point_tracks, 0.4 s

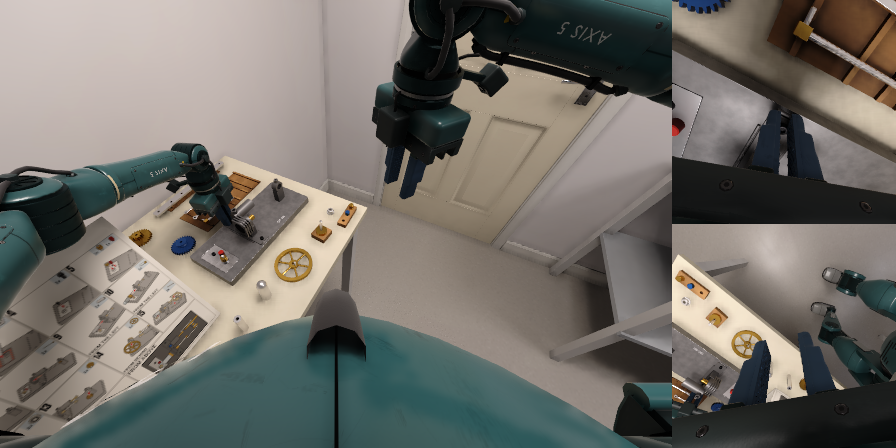R 94 -62 376, -1 65 76, 47 67 -57, 28. L -309 -13 730, 8 65 75, 23 -75 62, 9. Base. Head 0 50. Camera 592, 0 -64 -77
0: (419.8, 97.5, 0.285)
1: (389.2, 171.9, 0.390)
2: (409.1, 190.8, 0.362)
10: (207.3, 186.5, 0.639)
11: (228.9, 214.8, 0.739)
12: (224.0, 222.2, 0.721)
base: (0.000, 0.000, 0.000)
head: (0.001, 0.874)

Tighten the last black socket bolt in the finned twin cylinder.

0: (419.8, 97.5, 0.284)
1: (389.1, 172.1, 0.389)
2: (409.1, 191.0, 0.362)
10: (211.6, 184.5, 0.644)
11: (231.1, 217.2, 0.733)
12: (223.9, 219.2, 0.728)
